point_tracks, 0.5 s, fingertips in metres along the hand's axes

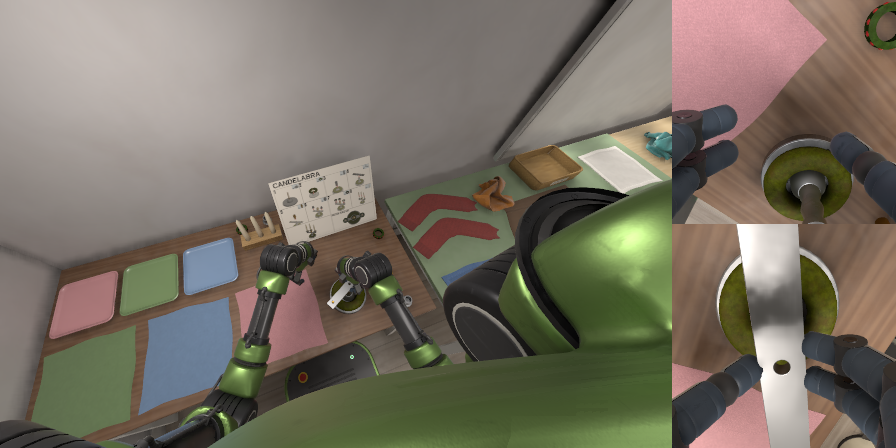R 48 204 841, 3 55 83, 75 54 -38, 22, tips 0 -21 144, 12 18 147, -12 18 146. L -105 159 845, 0 53 85, 54 -71 45, 55, tips 0 37 145, 12 -36 146, -12 -35 146. Base. Head -20 58. Camera 969, 0 -53 -85
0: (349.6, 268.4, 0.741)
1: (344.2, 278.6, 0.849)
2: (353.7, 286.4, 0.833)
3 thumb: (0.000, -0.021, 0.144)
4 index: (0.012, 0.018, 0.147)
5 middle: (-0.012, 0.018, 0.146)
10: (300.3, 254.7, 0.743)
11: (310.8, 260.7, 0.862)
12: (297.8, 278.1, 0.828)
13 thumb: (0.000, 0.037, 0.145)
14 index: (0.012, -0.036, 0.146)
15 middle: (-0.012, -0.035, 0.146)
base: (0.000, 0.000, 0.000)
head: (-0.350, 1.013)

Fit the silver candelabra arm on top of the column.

0: (349.4, 270.1, 0.754)
1: (345.7, 281.2, 0.859)
2: (351.8, 286.2, 0.848)
3 thumb: (0.000, -0.004, 0.138)
4 index: (0.012, 0.002, 0.141)
5 middle: (-0.012, 0.004, 0.141)
10: (300.3, 254.7, 0.743)
11: (310.8, 260.7, 0.862)
12: (297.7, 278.2, 0.828)
head: (-0.352, 1.013)
